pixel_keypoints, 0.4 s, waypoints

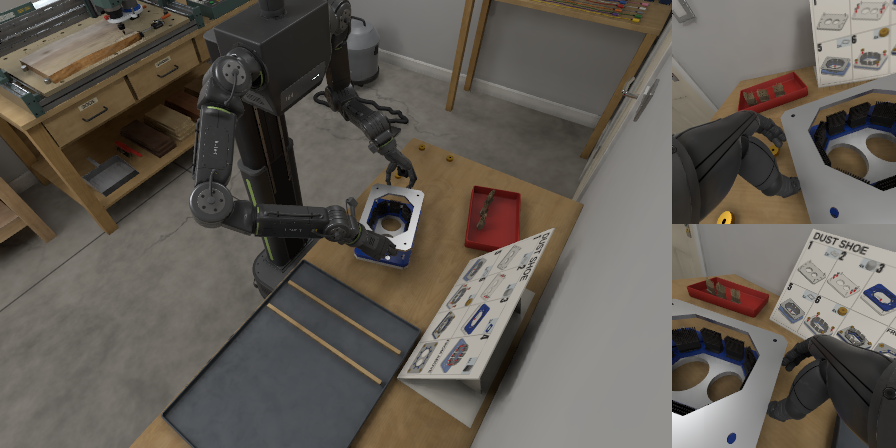R 124 64 1137, 19 26 95, 91 31 -27, 49, tips 8 10 104, 16 72 105, 5 70 105, -8 34 54, -18 33 49. L 198 -122 1283, -6 88 46, -98 -13 13, 49, tips 7 -10 104, 17 -73 105, 5 -70 105, -8 -34 54, -18 -33 49. Base. Camera 1873, -5 -63 -78

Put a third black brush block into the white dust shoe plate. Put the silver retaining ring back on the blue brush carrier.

R539520505530528505555541504t506499501i504499500m500500500r500500500l500500500 L565391501547443501572448500t506501501i503502500m500500500r500500500l500500500 B500500500
